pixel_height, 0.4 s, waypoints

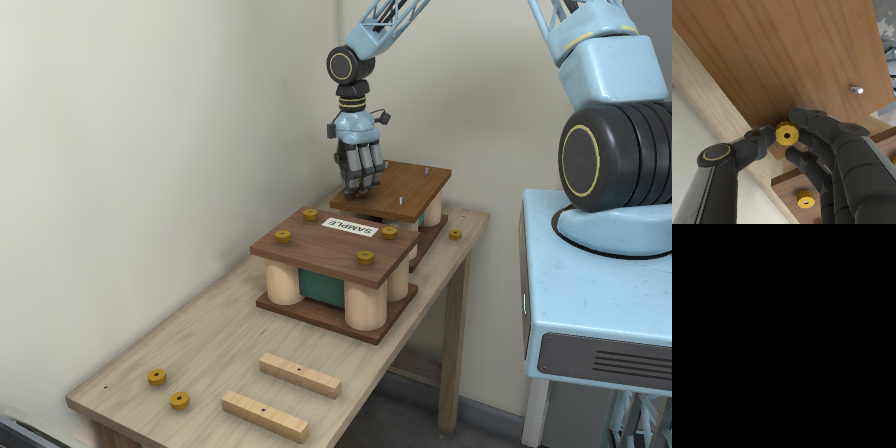R 29 570 1290, 2 100 -3, 51 -3 -86, 25, tips 0 -21 176, 30 15 177, 0 27 179, -30 13 177. Base. Camera 754, -1 47 88, 100 3 0

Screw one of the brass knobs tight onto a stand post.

R352177196500500500485t500503499i500501500m500490497r500501500 B500500500
